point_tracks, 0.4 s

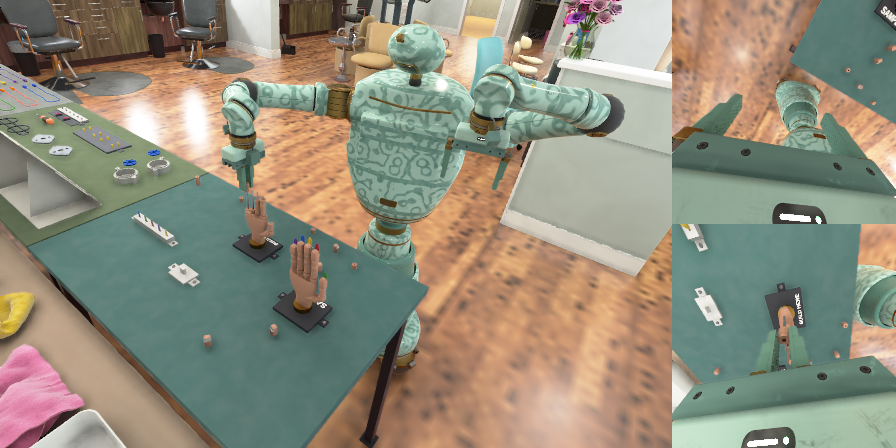R -252 -111 1053, -8 81 58, 59 -43 68, 15. L 317 -110 895, -7 81 58, -93 -27 27, 110. Base. Camera 749, 7 -81 -58
0: (242.4, 143.4, 0.983)
1: (240.5, 185.6, 1.041)
2: (250.0, 181.1, 1.065)
10: (483.1, 128.5, 0.825)
11: (440.9, 170.5, 0.912)
12: (496.5, 183.3, 0.877)
base: (0.000, 0.000, 0.000)

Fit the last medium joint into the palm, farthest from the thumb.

0: (242.9, 146.9, 0.989)
1: (241.5, 188.4, 1.048)
2: (250.1, 184.2, 1.070)
10: (483.1, 128.5, 0.825)
11: (440.9, 170.5, 0.912)
12: (496.6, 183.3, 0.877)
